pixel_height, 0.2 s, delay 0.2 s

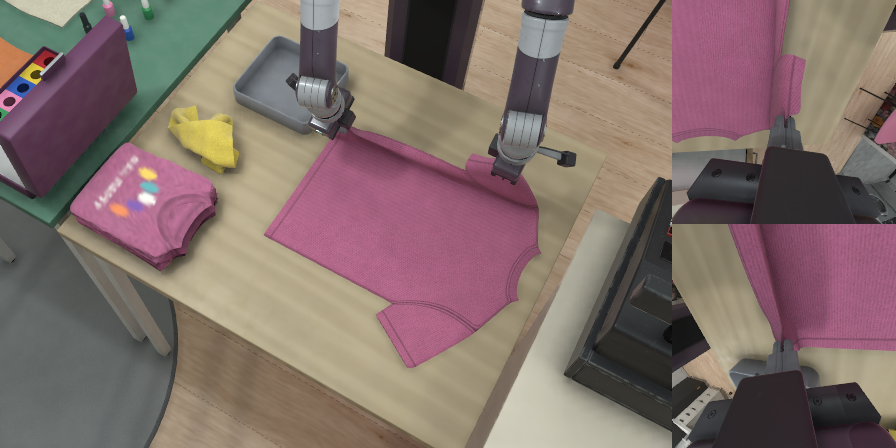R 8 1250 920, 20 92 33, -47 39 -80, 3. L 333 1181 762, 14 96 25, 47 -28 83, 3. Base. Camera 1300, 0 88 48, 100 0 0

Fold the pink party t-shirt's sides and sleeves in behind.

R339126051504500497497 L507174124503500498497 B500500500
